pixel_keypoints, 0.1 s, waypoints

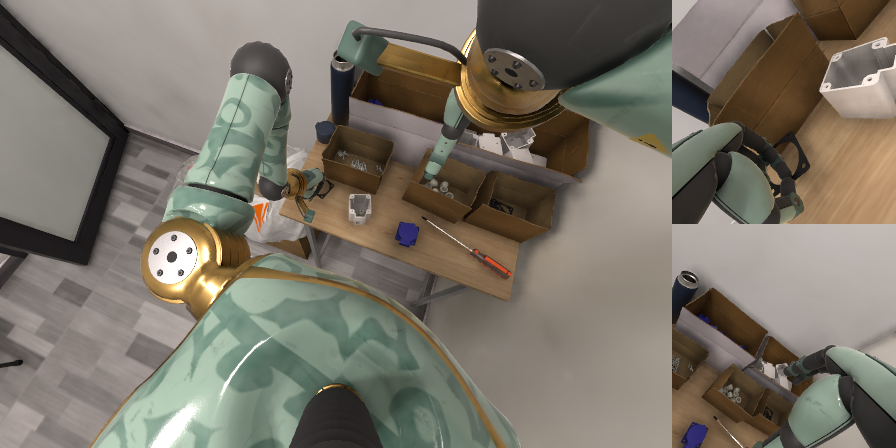R 123 -91 284, 0 36 93, 58 -76 29, 81, tips 13 -10 103, 18 89 104, 3 90 105. L -53 -79 710, 1 36 93, -54 79 -30, 0, tips 15 -32 90, 16 -44 91, 5 -38 54. Camera 667, 0 -36 -93

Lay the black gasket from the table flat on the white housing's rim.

R695178500594418501639321500 L475411481476456482482445486t500497499i500502499m500500500
